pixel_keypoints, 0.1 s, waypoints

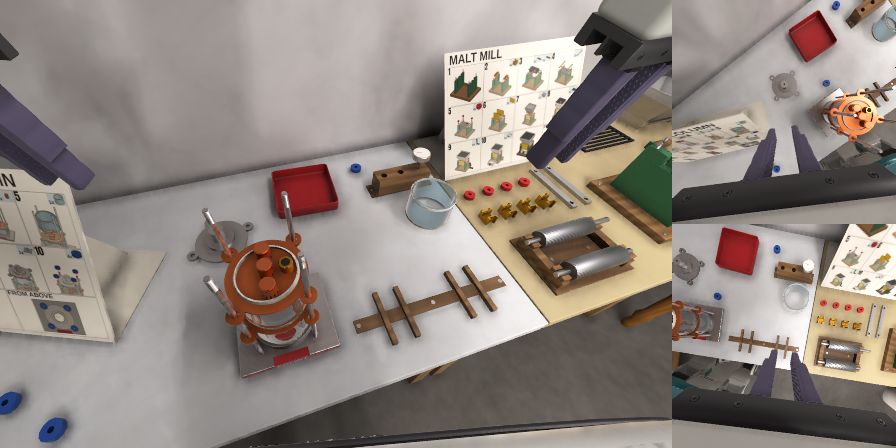R 256 -85 333, -4 52 85, 95 -25 20, 25. L -300 -56 308, 3 52 86, 98 15 -12, 29. Base. Head -4 51. Camera 523, 0 -63 -78

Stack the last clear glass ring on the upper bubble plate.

R815230499699398500729386499 L112257499246426499207418499 B500500439 E502499
